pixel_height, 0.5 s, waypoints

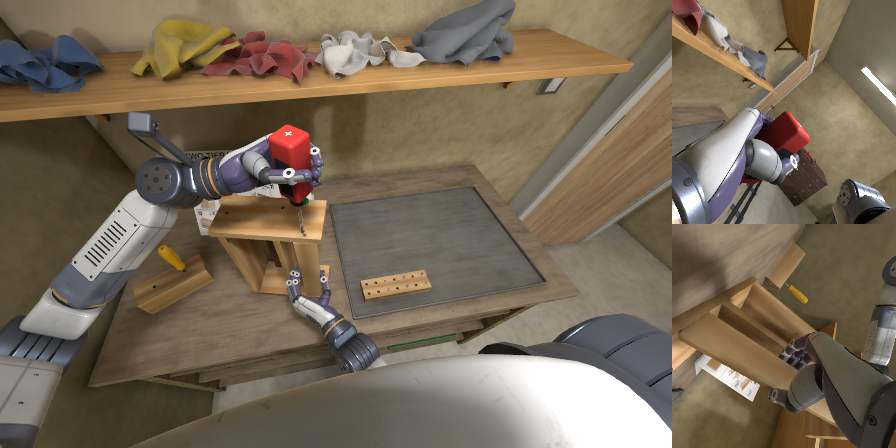R -67 576 281, -3 1 100, -100 0 -3, 43, tips 16 17 124, 23 75 126, 5 75 125, -12 75 121, -28 70 109. L -34 220 268, 86 -4 -50, -49 13 -86, 9, tips 22 -31 122, 21 -59 123, 7 -50 122, -14 -49 115, -29 -61 110. Base. Head -14 52. Camera 737, 0 79 62, 100 0 0

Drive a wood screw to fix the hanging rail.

R310274160500500500485t507559469i497465487m500480493r500491498l500500500 L311175505498500500491t498452472i499525489m498510495r503510495l505503499 B500500500 E501500
